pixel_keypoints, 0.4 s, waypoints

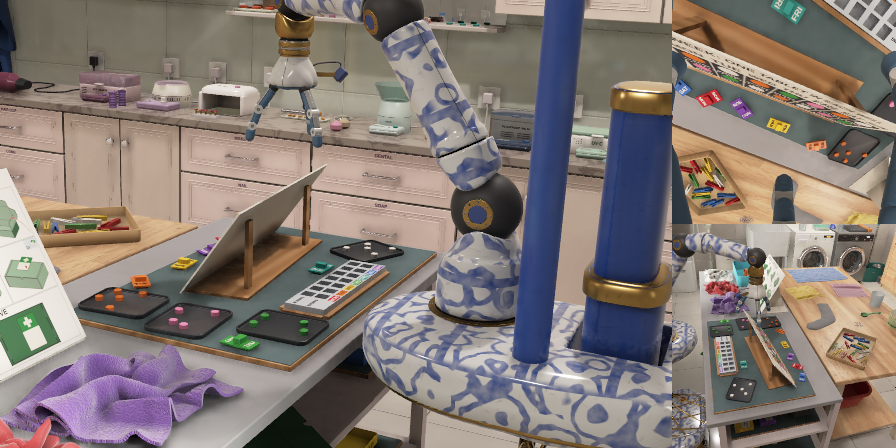R -82 -172 1855, -3 97 25, -41 22 -89, 142, tips 0 -82 147, 71 41 147, -71 41 147. Base. Camera 608, 4 -96 -26

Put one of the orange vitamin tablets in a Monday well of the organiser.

R442271504460356504422374504m500500500 B500500500
